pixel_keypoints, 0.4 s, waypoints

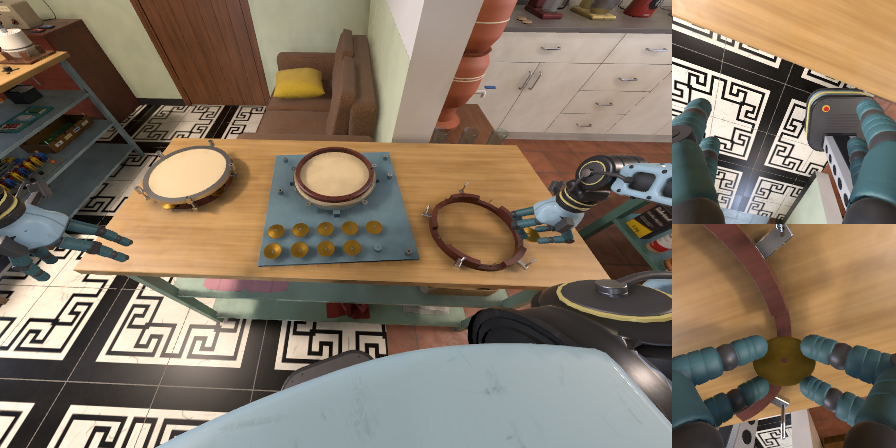R 514 32 601, 0 58 82, 94 28 -19, 21, tips 19 -18 109, 19 19 109, -19 20 110, -19 -20 110. L -492 66 438, 0 58 81, 95 -25 18, 112, tips 19 66 131, 19 -66 131, -19 -66 131, -19 66 131. Base. Head -18 54. Camera 549, 0 -58 -81

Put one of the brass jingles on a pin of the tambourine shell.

R724476511682515507692519511t500503498i500493497m500494497r500507496 L178495500287536500210563500 B501500500
